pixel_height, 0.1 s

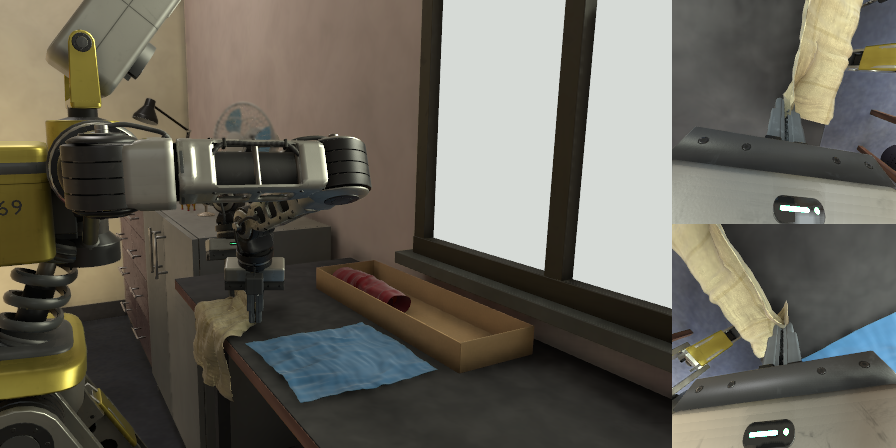R -157 379 1045, -5 96 26, 99 2 11, 2. L -229 382 1216, 8 96 -26, -92 -3 -39, 2. Base. Camera 414, 0 18 98, 100 -1 0

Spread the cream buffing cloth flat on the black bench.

R285312030501500498503 L260288029501499497499 B500500500
